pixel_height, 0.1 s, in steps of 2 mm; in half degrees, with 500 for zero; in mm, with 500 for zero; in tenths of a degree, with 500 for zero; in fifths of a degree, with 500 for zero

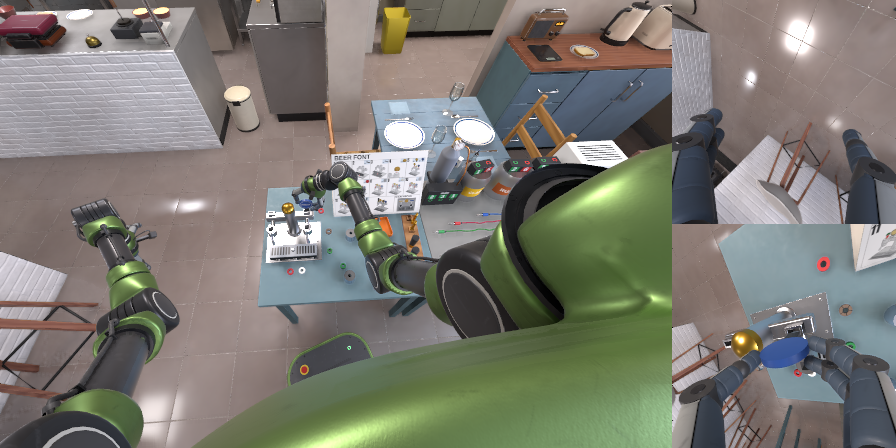R -116 808 556, -34 94 5, 93 34 -13, 47, tips 0 -33 145, 12 33 147, -12 29 146. L -665 775 355, -33 88 35, 32 45 -83, 126, tips 0 75 145, 12 -74 147, -12 -74 147. Base. Head -23 60. Camera 1819, 0 87 50, 100 0 0

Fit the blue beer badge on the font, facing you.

R304202506500499500485t500503500i500496499m500499500 L140246522 B500500500
